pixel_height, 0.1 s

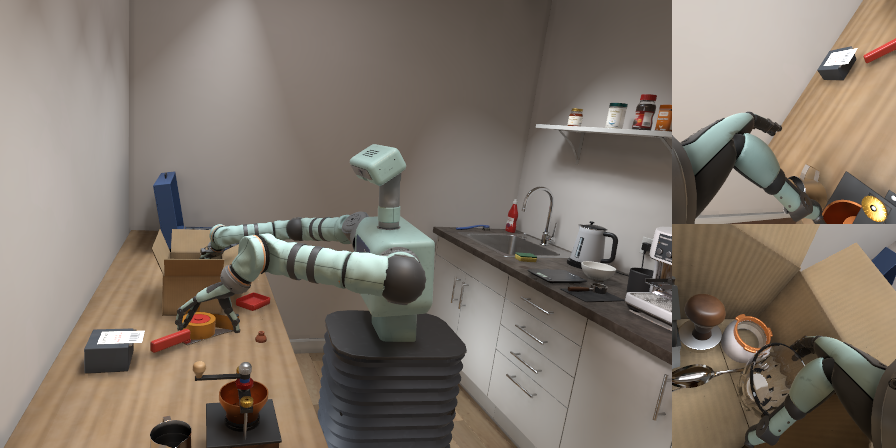R -455 652 1823, 3 100 -4, -67 5 74, 81, tips 13 -19 98, 18 102 96, 3 96 102. L -225 455 945, 0 100 0, 100 0 -2, 81, tips 13 18 99, 17 -94 102, 3 -97 101. Base. Camera 733, 2 21 98, 100 -9 0

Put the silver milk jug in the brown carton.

R205268104t500501501i500495504m500500500 L208327279t500500500i500497497m500501501 B500500500
